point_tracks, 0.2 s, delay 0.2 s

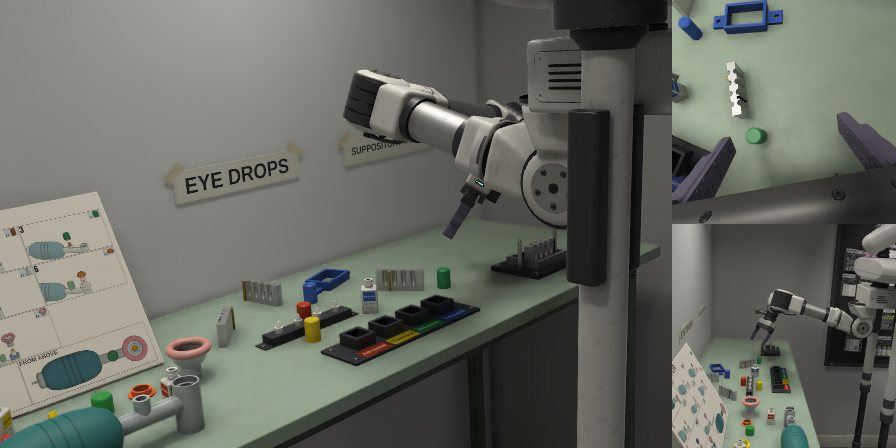R 229 0 1560, -46 82 34, 27 -24 93, 106. Base. Camera 485, -8 -97 -23
0: (485.8, 170.5, 1.519)
1: (448.9, 231.0, 1.501)
2: (457.7, 215.4, 1.619)
base: (0.000, 0.000, 0.000)

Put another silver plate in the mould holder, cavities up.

0: (419.3, 170.7, 1.522)
1: (406.0, 237.9, 1.481)
2: (393.3, 223.2, 1.604)
